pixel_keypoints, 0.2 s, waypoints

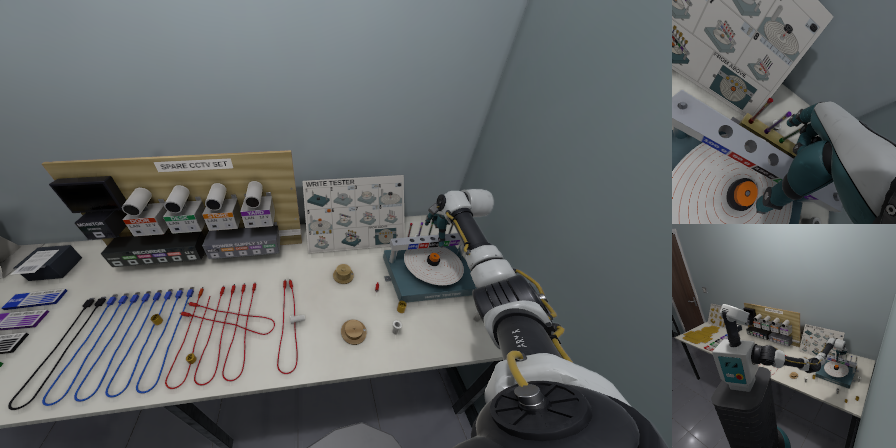R 348 31 867, -2 78 62, -12 -62 78, 70, tips 15 -11 123, 16 105 124, 6 43 79, -10 40 66, -21 39 59. Base. Camera 738, 0 -78 -62

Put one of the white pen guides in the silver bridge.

R606470500603526495590499505t500500500i500501500m500500496r500500500l500500499 B500500500
